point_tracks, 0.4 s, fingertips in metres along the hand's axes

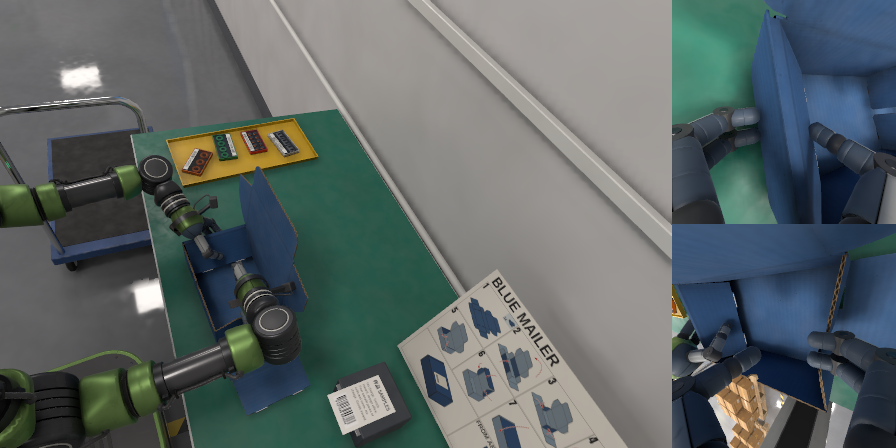R -200 161 915, -35 19 92, 33 94 -6, 45, tips 0 -32 130, 12 31 131, -12 30 131. L -282 67 1043, 52 64 56, 27 50 -82, 46, tips 0 33 130, 12 -31 130, -12 -31 130. Base. Camera 913, 16 -62 -76
0: (252.6, 295.5, 0.805)
1: (238.1, 283.0, 0.917)
2: (247.7, 311.6, 0.913)
3 thumb: (0.000, -0.032, 0.130)
4 index: (0.012, 0.031, 0.131)
5 middle: (-0.012, 0.030, 0.131)
10: (186.2, 218.7, 0.975)
11: (221.8, 257.7, 1.016)
12: (220.4, 242.9, 1.070)
13 thumb: (0.000, 0.033, 0.130)
14 index: (0.012, -0.031, 0.130)
15 middle: (-0.012, -0.031, 0.130)
base: (0.000, 0.000, 0.000)

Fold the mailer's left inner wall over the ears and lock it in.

0: (252.4, 299.2, 0.812)
1: (236.5, 283.6, 0.923)
2: (247.1, 315.9, 0.919)
4 index: (0.012, 0.038, 0.135)
5 middle: (-0.012, 0.040, 0.134)
10: (188.9, 221.4, 0.970)
11: (224.0, 258.9, 1.022)
12: (220.7, 243.2, 1.071)
13 thumb: (0.000, 0.031, 0.129)
14 index: (0.012, -0.031, 0.131)
15 middle: (-0.012, -0.030, 0.130)
